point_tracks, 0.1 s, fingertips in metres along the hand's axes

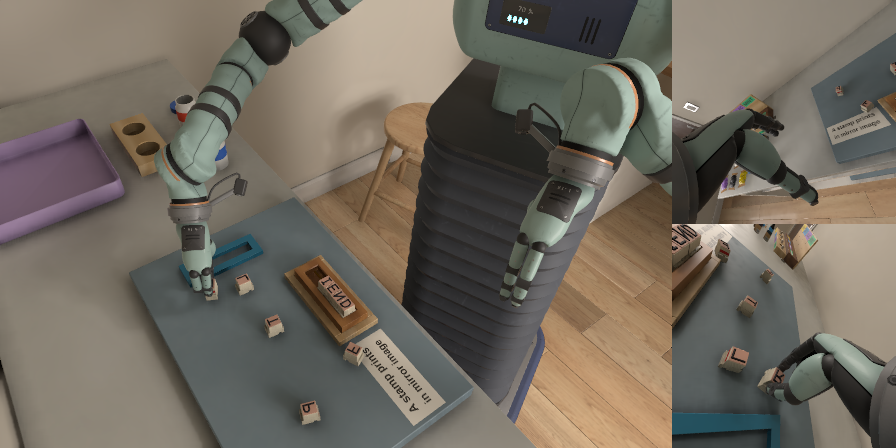R -207 100 850, 0 70 72, 8 71 -70, 8, tips 13 23 104, 14 51 106, 5 37 58. L 221 50 614, 1 70 72, 53 -61 59, 81, tips 13 10 103, 18 -89 104, 3 -90 105. Base. Camera 735, 0 -70 -71
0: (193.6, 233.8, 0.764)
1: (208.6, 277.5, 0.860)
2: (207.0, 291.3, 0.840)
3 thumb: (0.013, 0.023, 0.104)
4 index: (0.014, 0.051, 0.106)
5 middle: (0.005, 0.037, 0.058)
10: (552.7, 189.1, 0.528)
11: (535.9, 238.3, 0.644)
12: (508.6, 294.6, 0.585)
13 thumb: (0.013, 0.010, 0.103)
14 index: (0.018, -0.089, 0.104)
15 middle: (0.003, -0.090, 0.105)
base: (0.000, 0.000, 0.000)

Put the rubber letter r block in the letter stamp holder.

0: (206.6, 218.8, 0.746)
1: (218.6, 267.5, 0.838)
2: (221.2, 276.7, 0.825)
3 thumb: (0.015, 0.040, 0.099)
4 index: (0.016, 0.034, 0.099)
5 middle: (0.005, 0.037, 0.055)
10: (553.0, 188.7, 0.528)
11: (536.2, 238.0, 0.644)
12: (508.9, 294.3, 0.585)
